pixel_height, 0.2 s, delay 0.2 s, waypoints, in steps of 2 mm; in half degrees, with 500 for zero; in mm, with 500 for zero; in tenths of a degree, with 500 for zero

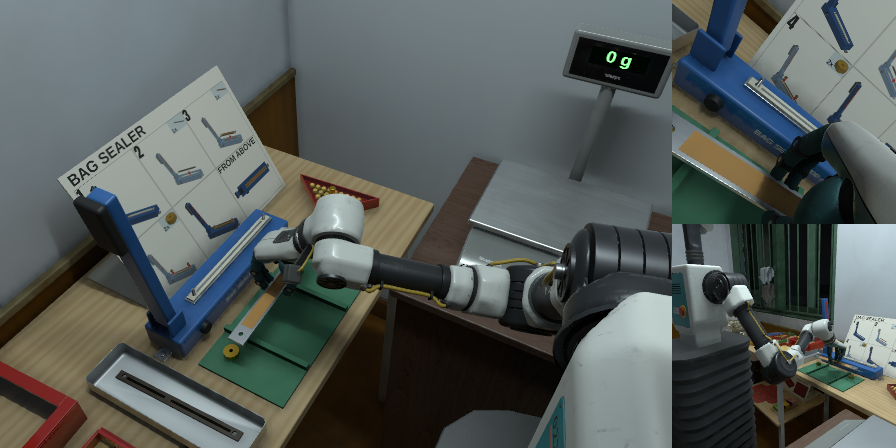R -102 787 664, -3 100 2, -88 -4 47, 25, tips 15 28 124, 24 67 125, 6 68 125, -10 42 57, -22 41 51. Base. Camera 1722, 0 69 72, 100 0 0

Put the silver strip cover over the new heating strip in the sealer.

R245243482500500499486t502521493i499490497m499490497r500502499l501499500 B500500500
